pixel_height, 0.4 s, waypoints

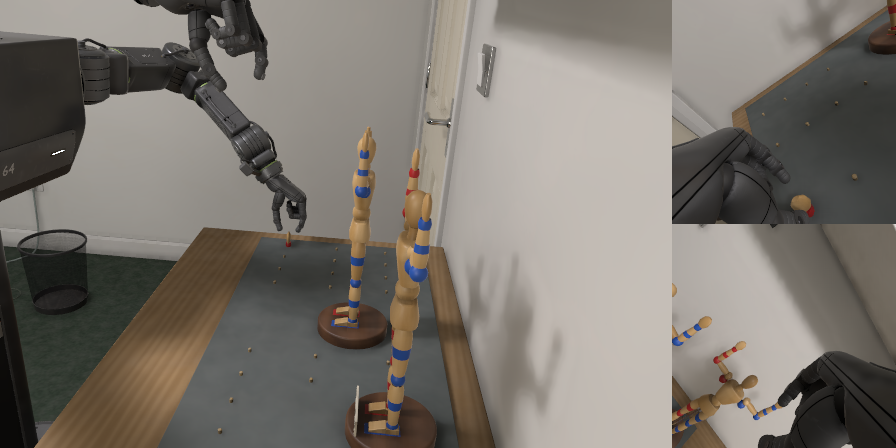R -99 83 611, 33 91 -25, 94 -33 4, 18, tips 13 18 105, 13 61 105, 5 36 62, -9 34 55, -18 33 50. L -76 482 1155, -2 98 -18, -100 0 8, 17, tips 12 -19 105, 13 -60 105, 5 -37 62, -8 -34 56, -18 -33 50. Base. Camera 538, 2 38 93, 100 -6 0

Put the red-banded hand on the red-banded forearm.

R238074456500500500501t500500500i500500500m500500500l501500499 L288234037500500500490t500492500i500507500m500500500r500500499l500500500 B500500500
